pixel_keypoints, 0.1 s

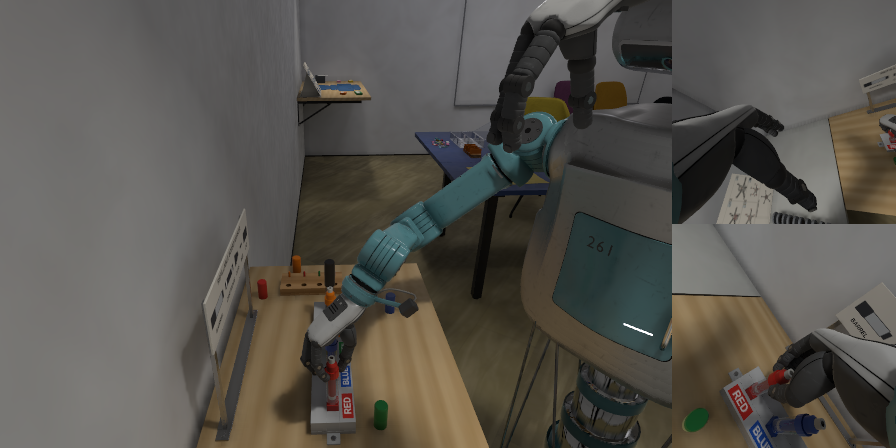R -8 253 738, 2 90 43, -92 18 -35, 17, tips 14 29 124, 24 61 126, 7 61 125. L 189 -90 380, 1 90 43, 85 -23 47, 96, tips 15 12 123, 21 -106 124, 4 -106 125. Base. Camera 1465, -1 -90 -43

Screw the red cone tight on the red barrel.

R493631501501714491488713511t504515496i498491497m500494498 L739130499 B500500500
